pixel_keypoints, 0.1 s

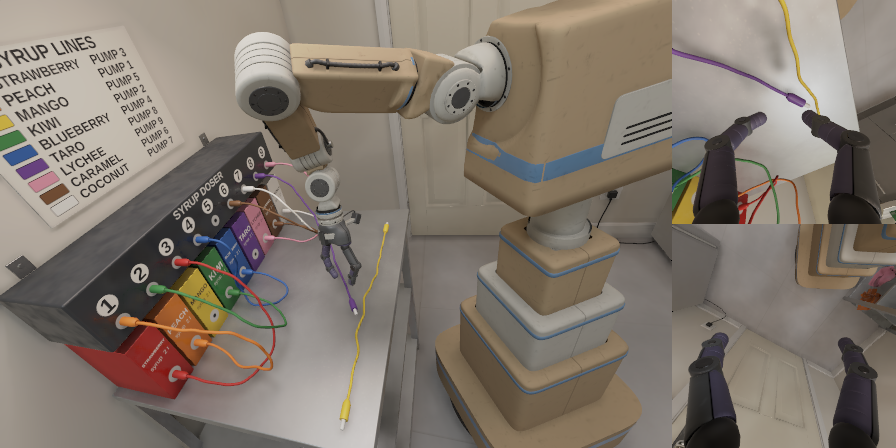R 750 -425 870, 22 79 57, -94 32 -8, 126, tips 0 -74 146, 0 74 147. L 16 126 749, 18 91 38, 68 16 -71, 41, tips 0 29 146, 0 -28 147. Base. Camera 609, -22 -79 -57

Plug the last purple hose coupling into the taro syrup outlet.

R776200500786263500741285500 L496514493518584497496574499t500500500i500500500
